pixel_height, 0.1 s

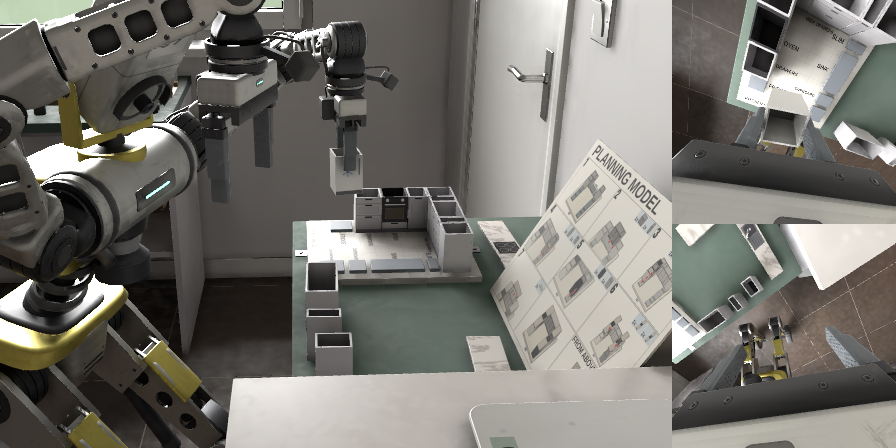R -106 318 886, 0 100 0, -30 0 -95, 110. L 17 473 1391, 1 100 -1, 20 -1 -98, 48. Base. Camera 648, 0 40 92, 100 0 0

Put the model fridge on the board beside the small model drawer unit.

R243172329500500500500 L340150172501514501494 B500500500
